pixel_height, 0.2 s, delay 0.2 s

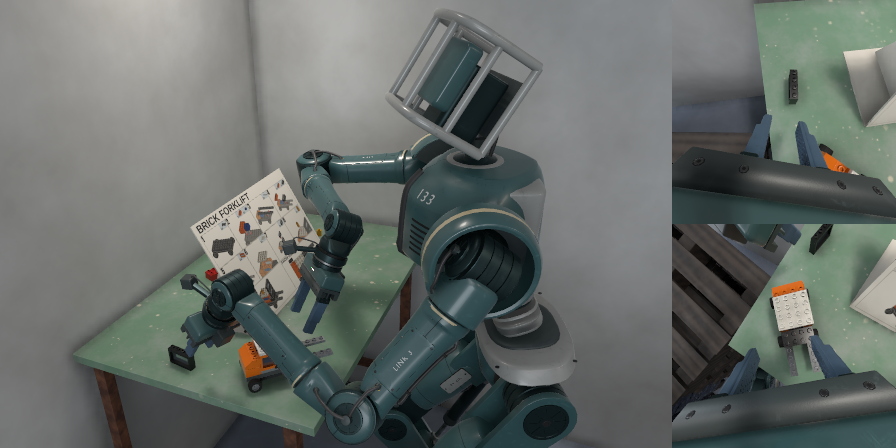R -85 660 959, -42 89 -17, -37 0 93, 72. L -294 700 922, -46 83 33, 67 9 73, 34. Base. Camera 802, -1 43 90, 100 3 0

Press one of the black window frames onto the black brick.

R302316142500500500500 L183335082497484483500 B500500500
